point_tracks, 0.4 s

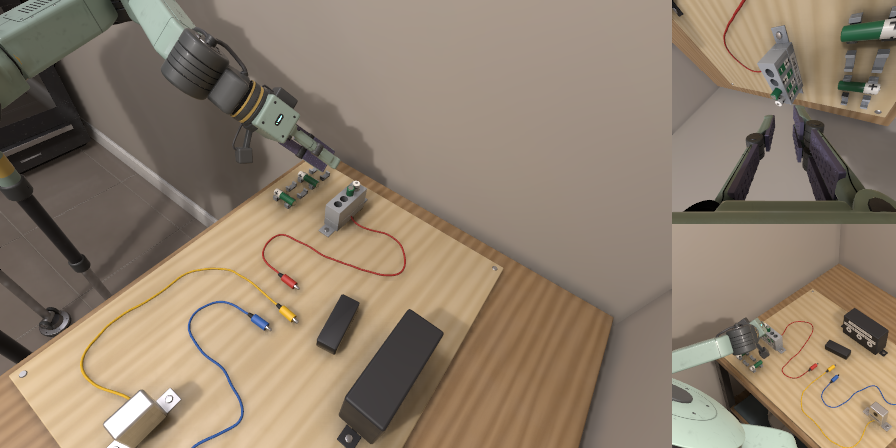R -19 -116 642, 71 42 57, -48 -30 82, 23. Base. Camera 530, 9 -64 -76
0: (268.8, 117.3, 0.574)
1: (330.1, 158.8, 0.624)
2: (318.8, 155.2, 0.660)
base: (0.000, 0.000, 0.000)

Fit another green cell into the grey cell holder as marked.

0: (265.6, 96.5, 0.603)
1: (318.8, 143.8, 0.660)
2: (300.5, 153.0, 0.682)
